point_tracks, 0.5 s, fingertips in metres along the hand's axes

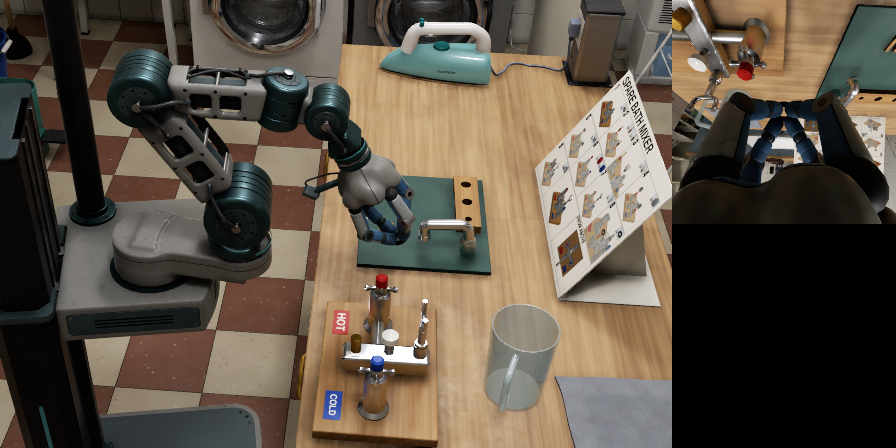R 103 12 1616, 44 72 53, 65 -67 36, 11, tips 0 -15 155, 15 0 155, 0 15 155, -15 0 155. Base. Camera 1221, 3 -77 -63
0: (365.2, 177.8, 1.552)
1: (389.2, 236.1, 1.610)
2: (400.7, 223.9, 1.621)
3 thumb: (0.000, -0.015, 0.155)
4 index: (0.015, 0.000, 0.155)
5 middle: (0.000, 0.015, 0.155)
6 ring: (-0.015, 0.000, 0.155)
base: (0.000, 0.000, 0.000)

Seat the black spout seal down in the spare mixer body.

0: (358.8, 226.4, 1.467)
1: (361.5, 288.1, 1.533)
2: (370.4, 282.1, 1.543)
3 thumb: (0.000, -0.002, 0.147)
4 index: (-0.007, 0.000, 0.141)
5 middle: (0.000, -0.007, 0.141)
6 ring: (0.008, 0.000, 0.141)
